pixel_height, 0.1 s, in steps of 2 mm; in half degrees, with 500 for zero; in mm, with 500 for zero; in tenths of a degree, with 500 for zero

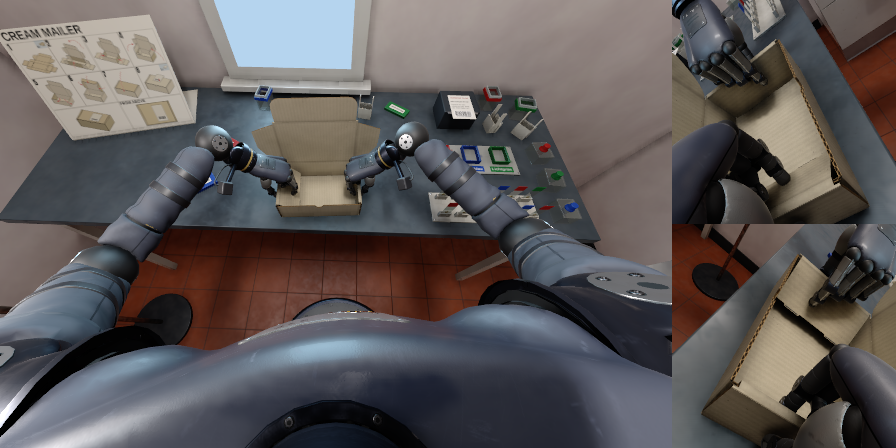R 60 584 383, -2 100 1, -100 -2 2, 2, tips 16 32 124, 18 52 125, 6 46 62, -10 43 56, -22 41 51. L -149 573 370, 4 100 0, -99 4 -12, 20, tips 15 -22 125, 15 -72 126, 7 -44 74, -10 -40 66, -21 -39 60. Base. Camera 1385, 0 90 43, 100 0 0

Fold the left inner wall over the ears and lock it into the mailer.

R356192396499500500498t504512497i501491497m500499501r500500500l501499501 L284192404498500519499t500500500i500502499m500500501r500500500l500500500 B500500500
